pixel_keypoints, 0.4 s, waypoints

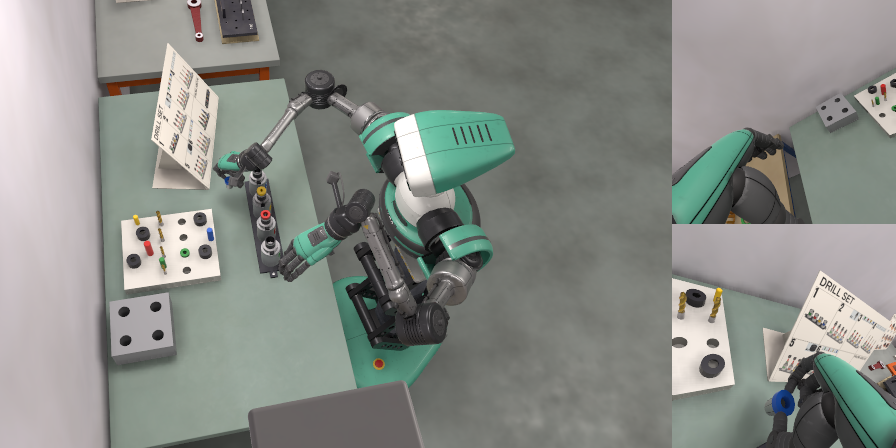R -337 -134 2018, -8 52 85, -85 -48 21, 14, tips 17 27 107, 17 66 108, 6 45 62, -10 42 56, -22 42 51. L -66 81 1467, -8 52 85, 92 -29 26, 96, tips 15 12 123, 21 -106 124, 4 -106 125, -13 -107 122, -28 -104 102. Base. Camera 1834, 8 -52 -85

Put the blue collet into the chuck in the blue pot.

R413377514417414514412410513t500505497i501493497m500500500r500500500l501500500 L473511500493540500447562500 B500500500
